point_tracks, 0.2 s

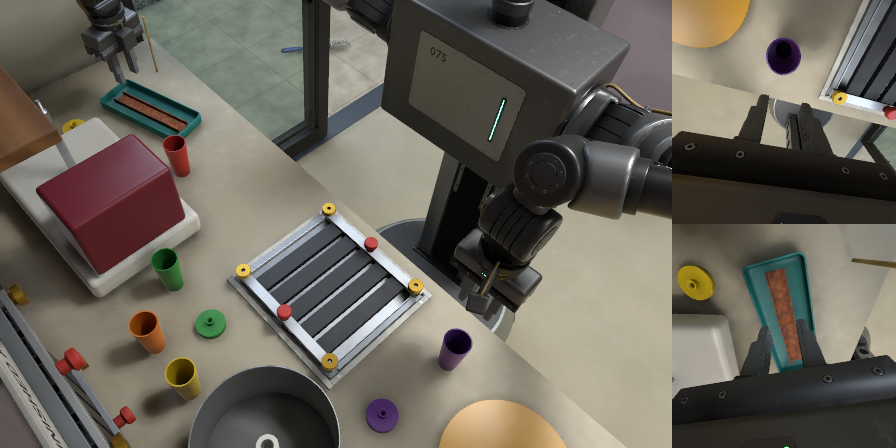R -441 -320 1166, -3 57 82, 51 -70 51, 30. L 215 118 835, -3 58 81, -71 -59 39, 36. Base. Camera 886, 3 -58 -82
0: (108.1, 21.4, 1.067)
1: (117.2, 77.8, 1.153)
2: (133.8, 64.6, 1.178)
10: (498.8, 259.2, 0.738)
11: (462.3, 289.3, 0.846)
12: (492.4, 313.2, 0.824)
base: (0.000, 0.000, 0.000)

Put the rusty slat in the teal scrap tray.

done
